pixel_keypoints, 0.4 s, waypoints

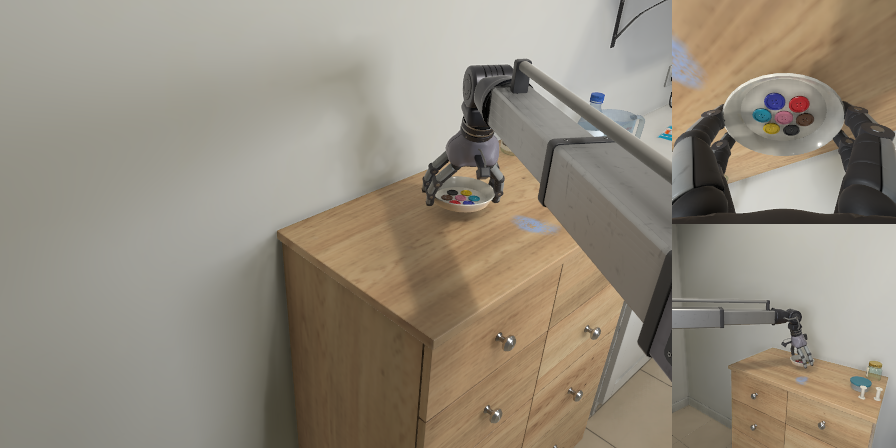R 249 -64 1110, -2 67 74, -100 5 -6, 115, tips 18 -65 147, 18 65 147, -18 67 147, -18 -68 147. Camera 1424, -2 -86 -51

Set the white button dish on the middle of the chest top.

R658377508675445506616447511t500509502i500487503m500485503r500515503
